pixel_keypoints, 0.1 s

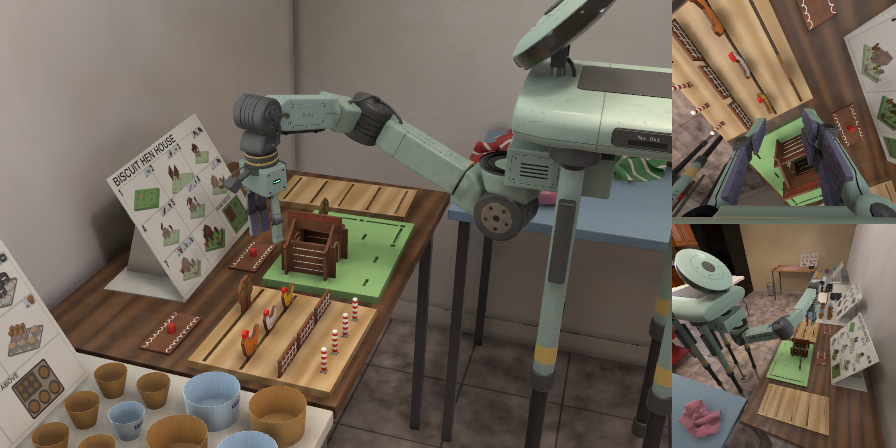R -135 11 1639, 4 87 49, -67 -34 66, 45. Base. Camera 926, 1 -89 -45

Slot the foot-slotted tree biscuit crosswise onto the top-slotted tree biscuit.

R419439492435528494411513490 B500500500
